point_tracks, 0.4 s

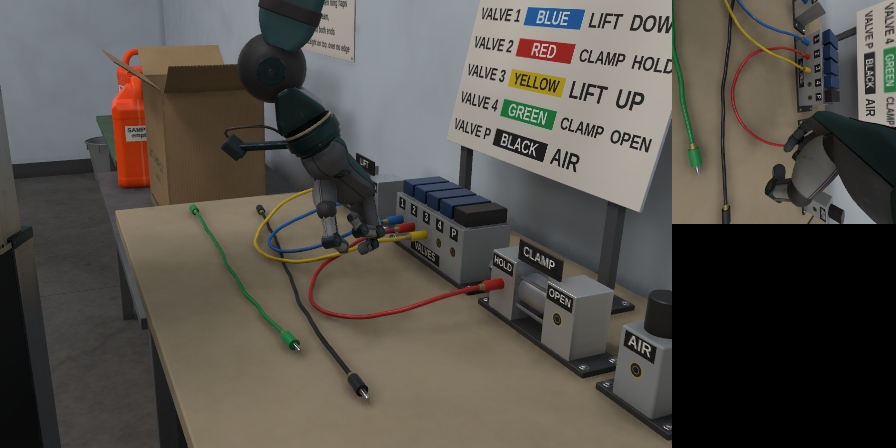R 24 38 825, 17 96 -21, 63 6 78, 13, tips 18 27 106, 17 67 108, 6 43 74. Base. Camera 406, 1 -95 -32
0: (338.2, 159.2, 0.851)
1: (346.8, 255.0, 0.812)
2: (363.8, 255.8, 0.838)
3: (0.018, 0.027, 0.106)
4: (0.017, 0.067, 0.108)
5: (0.006, 0.043, 0.074)
base: (0.000, 0.000, 0.000)

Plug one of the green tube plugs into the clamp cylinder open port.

0: (290.9, 176.0, 0.814)
1: (288.6, 280.6, 0.797)
2: (315.1, 277.7, 0.812)
4: (0.017, 0.066, 0.107)
5: (0.006, 0.044, 0.075)
